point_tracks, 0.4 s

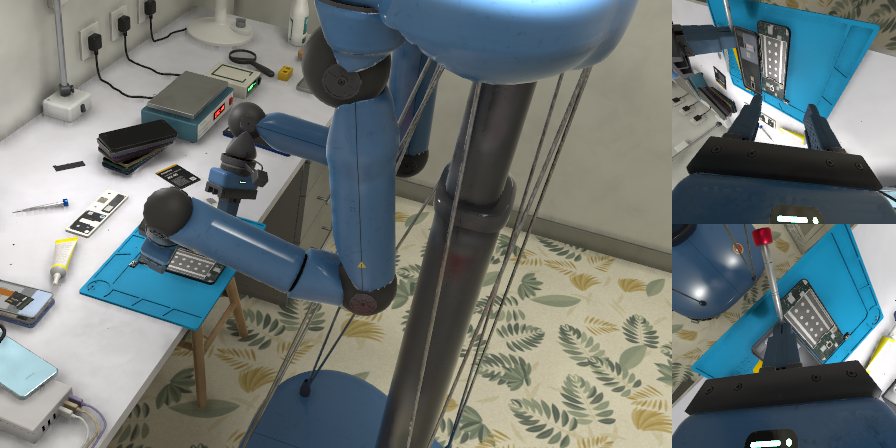R -227 13 1511, -24 95 18, -64 -1 -77, 0. L -302 46 1346, -22 29 93, -41 84 -36, 60. Base. Camera 989, 13 -80 -59
0: (234.7, 171.7, 1.489)
1: (225.3, 229.7, 1.519)
2: (217.7, 229.6, 1.503)
10: (166.6, 230.4, 1.234)
11: (154.6, 268.3, 1.332)
12: (176.4, 230.2, 1.360)
base: (0.000, 0.000, 0.000)

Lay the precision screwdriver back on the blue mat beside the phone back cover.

0: (234.7, 177.5, 1.464)
1: (226.5, 231.7, 1.517)
2: (225.1, 235.5, 1.499)
10: (165.9, 243.5, 1.226)
11: (142.6, 280.9, 1.314)
12: (166.4, 244.1, 1.350)
